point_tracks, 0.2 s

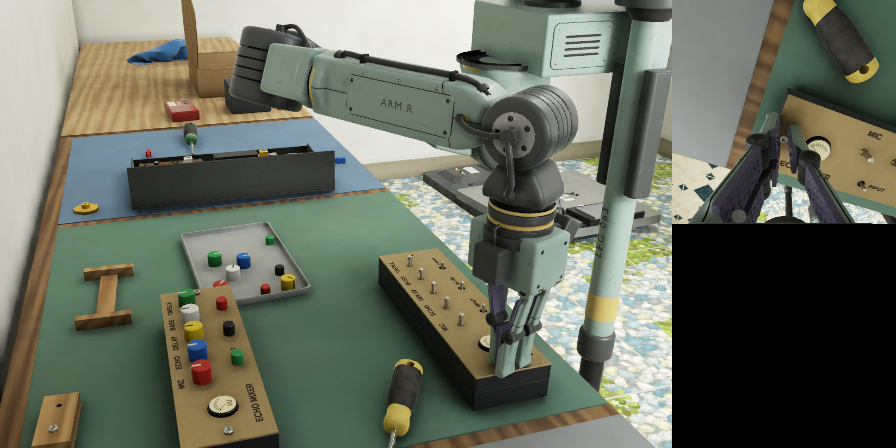R 180 136 741, 1 92 40, -60 -32 74, 7. Base. Camera 487, -1 -92 -40
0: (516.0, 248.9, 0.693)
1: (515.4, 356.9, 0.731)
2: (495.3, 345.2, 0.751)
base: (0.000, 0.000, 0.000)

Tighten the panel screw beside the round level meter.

0: (514.5, 248.0, 0.695)
1: (507.6, 355.2, 0.734)
2: (500.2, 344.7, 0.752)
